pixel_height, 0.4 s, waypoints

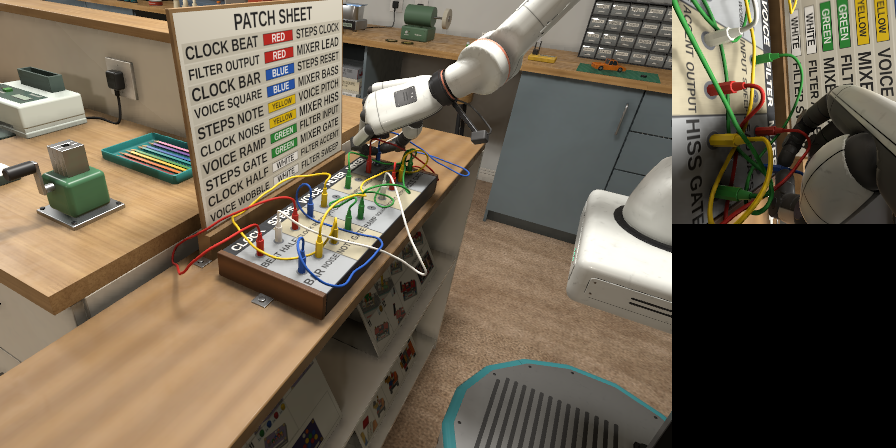R 107 354 903, -12 79 60, -98 -2 -18, 0, tips 22 53 154, 28 77 156, 9 64 89, -14 60 80, -31 59 72. Base. Camera 421, 3 51 86, 100 -6 0

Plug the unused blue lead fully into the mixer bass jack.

R376155055500500499500t504517491i501483491m500500500r499501499l501500500 B500500500
